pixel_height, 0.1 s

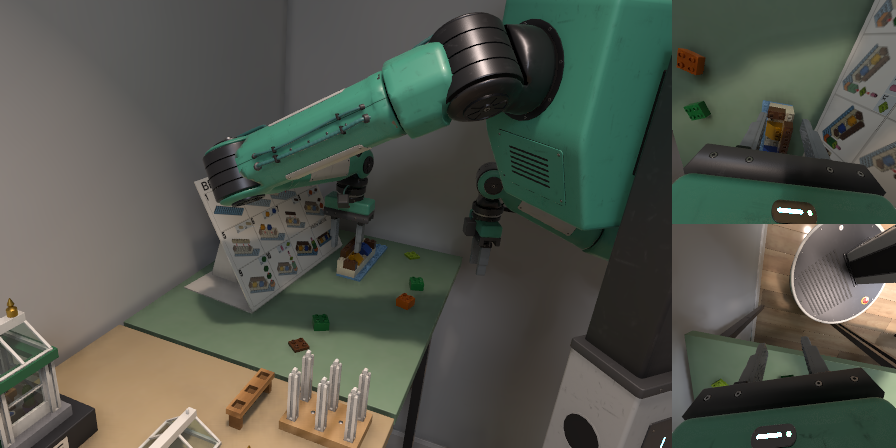R 375 527 1087, 2 100 0, 0 0 -100, 50. L 62 516 1125, 0 100 1, -92 0 39, 50. Base. Camera 608, 3 38 92, 100 -7 0

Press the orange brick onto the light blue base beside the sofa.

R452267080499461500500 L336256091499492499500 B500500500
